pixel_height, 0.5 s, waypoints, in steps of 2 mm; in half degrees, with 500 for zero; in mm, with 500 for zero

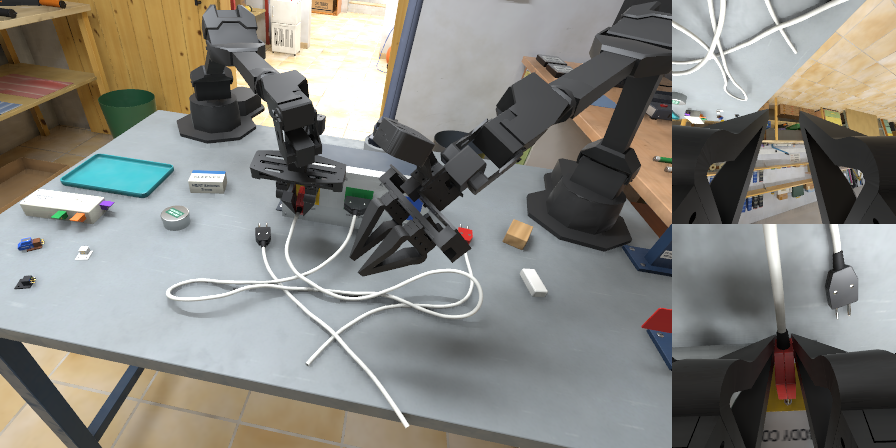R -32 393 539, 4 97 26, -99 0 17, 13. L 56 303 320, -69 67 -27, 30 -8 -95, 28. Camera 1278, 5 62 78, 100 -8 0

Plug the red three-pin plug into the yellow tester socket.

R300205442502500501495 L361258488500500500499
